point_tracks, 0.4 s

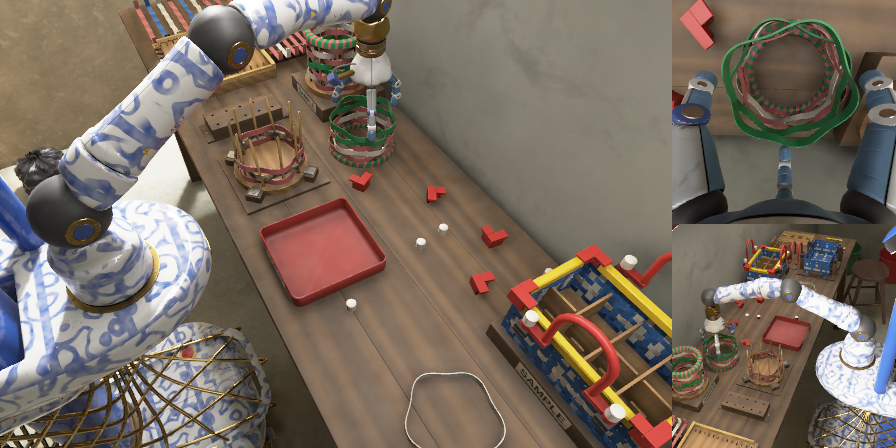R 77 -257 1056, 4 63 78, 0 -78 63, 142, tips 0 -85 146, 78 47 142, -57 34 148. Base. Camera 757, -1 -63 -77
0: (369.8, 62.4, 0.963)
1: (370.7, 133.2, 1.006)
2: (367.5, 88.3, 1.107)
3: (0.000, -0.085, 0.146)
4: (0.078, 0.047, 0.142)
5: (-0.057, 0.034, 0.148)
base: (0.000, 0.000, 0.000)

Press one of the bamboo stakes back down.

0: (359.2, 29.8, 0.897)
1: (357.6, 107.0, 0.941)
2: (361.0, 61.9, 1.041)
3: (0.000, -0.097, 0.138)
4: (0.089, 0.051, 0.134)
5: (-0.083, 0.048, 0.139)
